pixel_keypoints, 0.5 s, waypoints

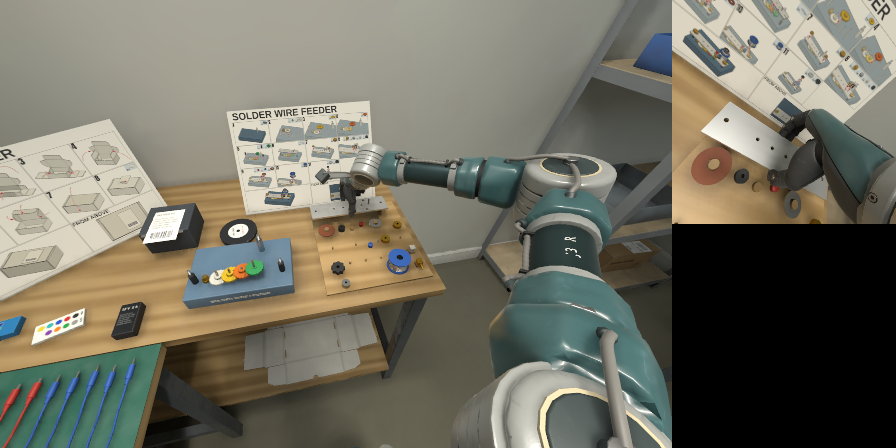R 37 -56 769, 0 71 70, -20 -69 70, 52, tips 15 11 125, 23 78 125, 7 78 125, -10 40 58, -21 39 53. Base. Head -31 44. Camera 553, 0 -72 -70

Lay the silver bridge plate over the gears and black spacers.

R479419367483488386481467379t501526496i499488499m500486497r499502498l500501498 B500500500 E500500
